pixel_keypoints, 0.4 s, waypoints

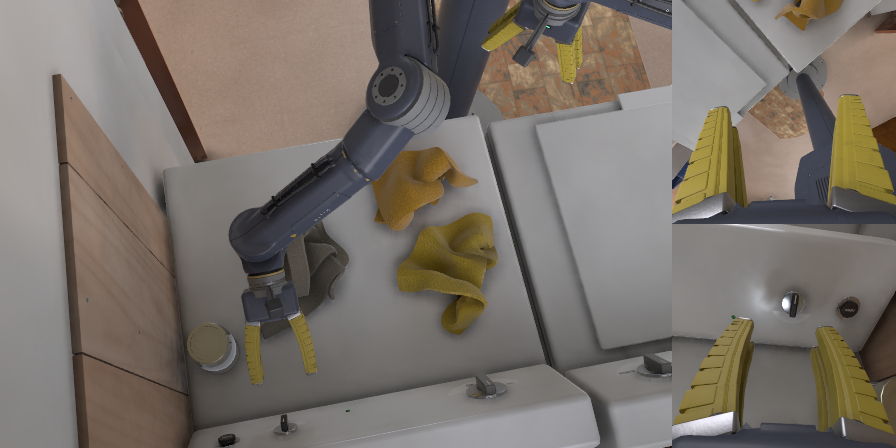R -88 257 1228, 18 98 8, -98 18 -4, 71. L 320 -276 1185, 1 31 95, -90 -41 14, 110. Camera 1361, -1 -31 -95

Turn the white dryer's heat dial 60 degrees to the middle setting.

done
